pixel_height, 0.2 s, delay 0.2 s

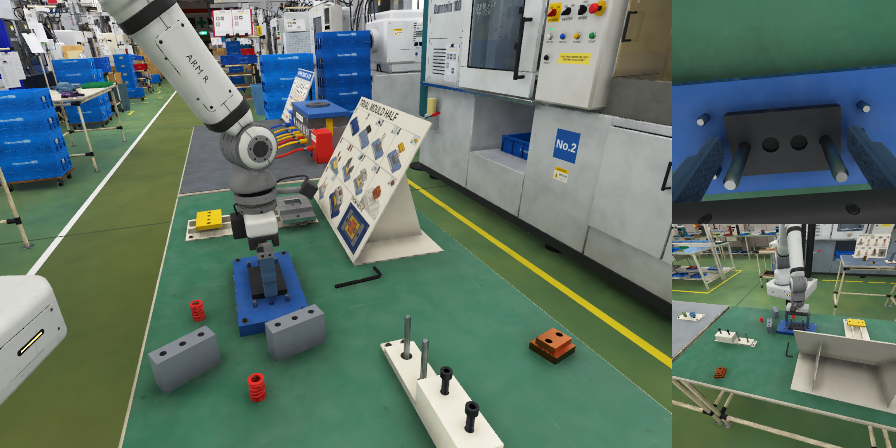R -135 364 628, 1 100 1, 26 0 -96, 104. Base. Camera 405, -2 40 91, 100 4 0

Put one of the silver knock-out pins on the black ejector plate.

R272239112500491500460 B500500500
